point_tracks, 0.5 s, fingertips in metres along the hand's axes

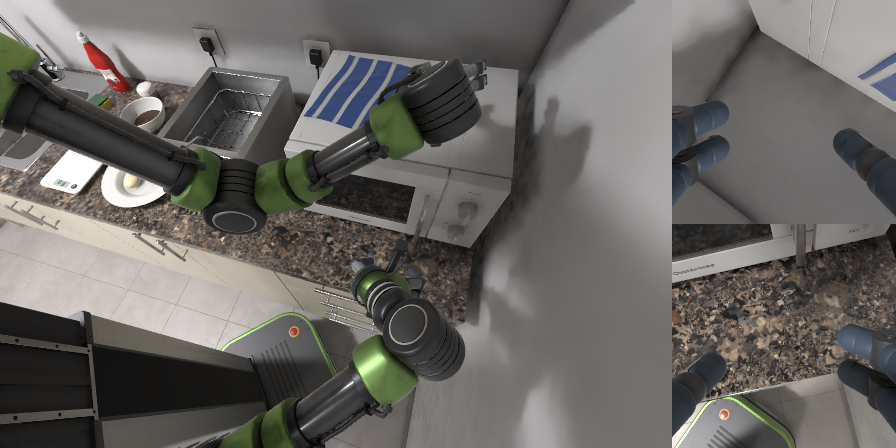R 104 90 591, 29 -10 95, 91 34 -24, 66, tips 0 -43 146, 12 39 147, -12 39 147. L 210 -261 550, 61 -49 62, -74 -9 66, 61, tips 0 38 145, 12 -40 146, -12 -40 146. Camera 1669, -9 -48 -87
0: (379.5, 288.2, 0.477)
1: (368.2, 261.4, 0.602)
2: (410.5, 278.1, 0.581)
3 thumb: (0.000, -0.043, 0.146)
4 index: (0.012, 0.039, 0.147)
5 middle: (-0.012, 0.039, 0.147)
10: (422.5, 93.4, 0.476)
11: (430.2, 83.0, 0.577)
12: (475.1, 72.6, 0.523)
13 thumb: (0.000, 0.038, 0.145)
14 index: (0.012, -0.040, 0.146)
15 middle: (-0.012, -0.040, 0.146)

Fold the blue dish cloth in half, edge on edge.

0: (375.4, 252.2, 0.449)
1: (373.9, 222.3, 0.565)
2: (410.6, 233.0, 0.545)
3 thumb: (0.000, -0.035, 0.146)
4 index: (0.012, 0.030, 0.147)
5 middle: (-0.012, 0.030, 0.147)
10: (411.9, 92.5, 0.498)
11: (432.4, 79.4, 0.586)
12: (457.5, 55.2, 0.533)
13 thumb: (0.000, 0.026, 0.143)
14 index: (0.012, -0.030, 0.146)
15 middle: (-0.012, -0.030, 0.146)
